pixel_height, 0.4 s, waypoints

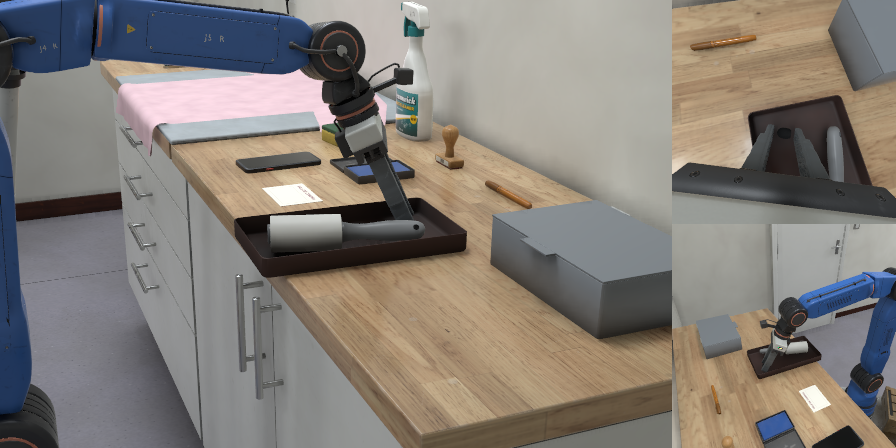R 102 477 1359, 41 91 -1, -3 0 -100, 37. Camera 499, 0 34 94, 100 0 0

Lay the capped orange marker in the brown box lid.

R406185066500499500500
